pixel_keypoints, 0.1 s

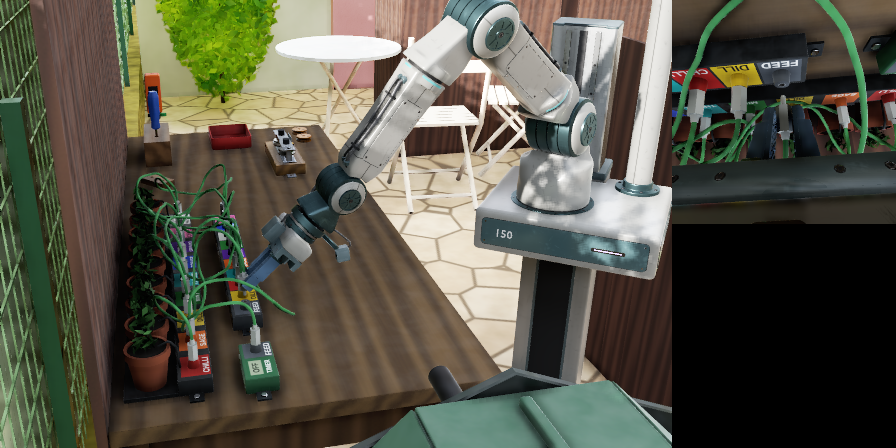R -149 97 1346, -71 70 13, 21 38 -90, 15. Base. Camera 699, 0 -92 -39

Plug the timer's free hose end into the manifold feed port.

R461512501413580496414588506 B500500500
